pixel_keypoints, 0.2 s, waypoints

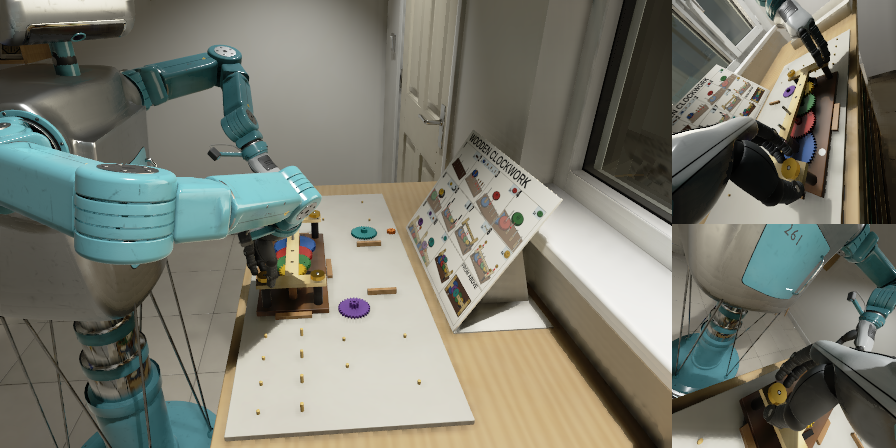R -134 94 857, 0 89 45, -54 -38 75, 37, tips 15 21 124, 24 72 125, 6 73 125. L -152 -28 1099, 1 89 46, -79 -27 55, 37, tips 15 -21 125, 24 -73 126, 7 -73 126. Base. Camera 564, -1 -89 -45

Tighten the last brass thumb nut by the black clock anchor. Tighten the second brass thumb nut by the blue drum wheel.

R423488501442580508416567493t500500500i500500500m500500500 L433411500424480491450483508t500500500i500500500m500500500
